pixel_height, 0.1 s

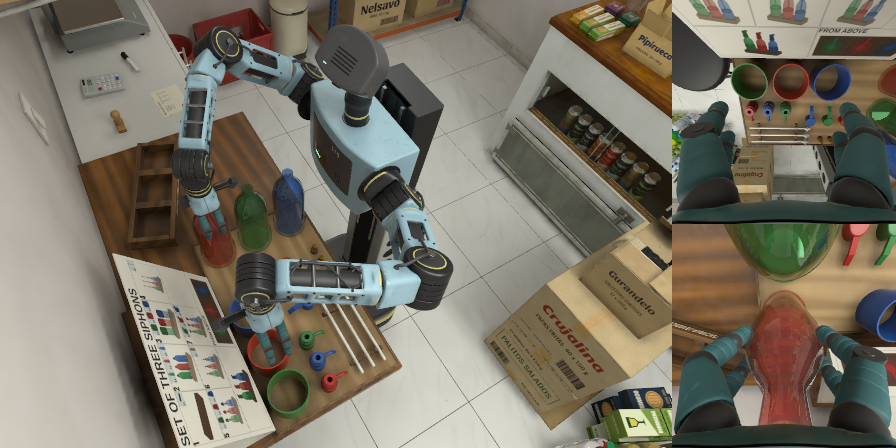R -263 976 625, 0 100 0, 50 0 -87, 64, tips 19 -39 130, 19 41 131, -19 42 131, -19 -41 131. L -86 876 311, 0 100 0, -50 0 87, 112, tips 19 66 131, 19 -66 131, -19 -66 131, -19 66 131. Base. Camera 1165, 5 84 54, 100 -7 0

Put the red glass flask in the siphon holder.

R203211210500500500485t499532492i500452483m500451484r500548484 L264325289500500500500 B500500500
